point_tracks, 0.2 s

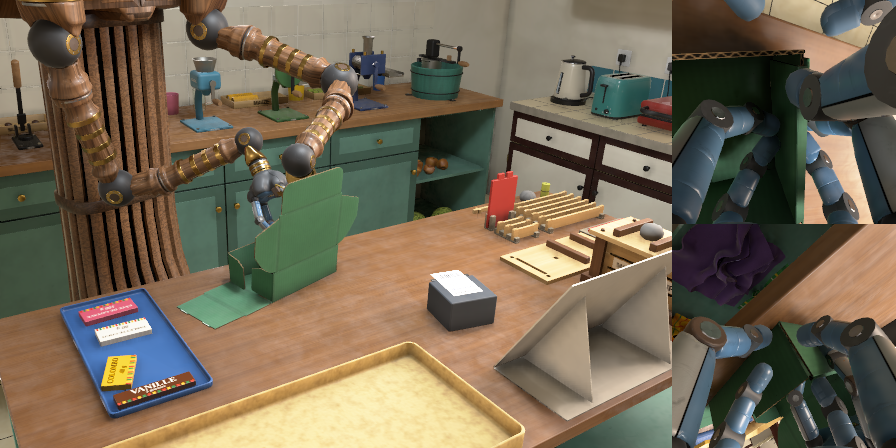R -138 18 1861, 40 90 -17, 49 -36 -79, 69, tips 0 -30 179, 31 0 179, -1 59 179, -31 0 179. L -62 63 1794, 10 77 63, -6 -62 78, 21, tips 0 24 176, 17 -2 172, 3 -16 172, -18 8 173. Base. Camera 807, 2 -92 -39
0: (269.3, 191.2, 1.881)
1: (279.0, 235.1, 1.896)
2: (292.6, 223.8, 1.826)
3: (0.000, -0.030, 0.179)
4: (0.031, 0.000, 0.179)
5: (-0.001, 0.059, 0.179)
6: (-0.031, 0.000, 0.179)
10: (306.1, 211.5, 1.719)
11: (311.6, 241.6, 1.810)
12: (312.1, 251.5, 1.778)
13: (0.000, 0.024, 0.176)
14: (0.017, -0.002, 0.172)
15: (0.003, -0.016, 0.172)
16: (-0.018, 0.008, 0.173)
base: (0.000, 0.000, 0.000)

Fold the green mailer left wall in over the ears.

0: (270.0, 190.0, 1.875)
1: (279.3, 233.7, 1.890)
2: (292.3, 224.1, 1.825)
3: (0.000, -0.026, 0.177)
4: (0.028, 0.000, 0.177)
5: (0.000, 0.053, 0.178)
6: (-0.028, 0.000, 0.177)
10: (305.8, 202.7, 1.723)
11: (310.8, 235.8, 1.808)
12: (311.5, 245.2, 1.771)
13: (0.000, 0.025, 0.175)
14: (0.019, -0.002, 0.173)
15: (0.003, -0.018, 0.172)
16: (-0.019, 0.008, 0.173)
base: (0.000, 0.000, 0.001)
